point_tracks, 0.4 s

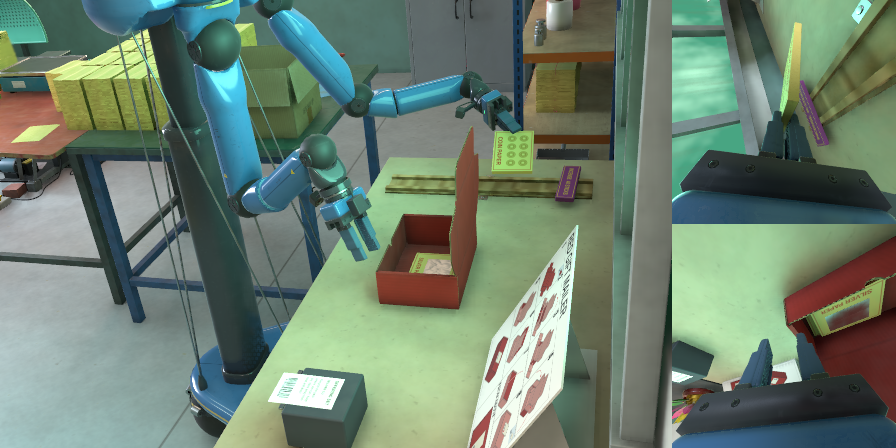R 62 53 1566, 44 88 18, 61 -44 66, 36. L 470 -244 1998, 42 66 -63, 22 60 77, 10. Base. Camera 925, -12 -87 -47
0: (339.5, 197.1, 1.545)
1: (357.1, 255.1, 1.548)
2: (372.9, 242.7, 1.584)
10: (488.9, 104.4, 2.073)
11: (514.1, 133.9, 2.009)
12: (513.7, 126.1, 1.987)
base: (0.000, 0.000, 0.000)

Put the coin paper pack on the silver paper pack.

0: (339.6, 197.1, 1.545)
1: (357.1, 255.1, 1.548)
2: (372.9, 242.7, 1.584)
10: (488.1, 103.9, 2.072)
11: (513.2, 132.0, 2.004)
12: (512.9, 126.7, 1.988)
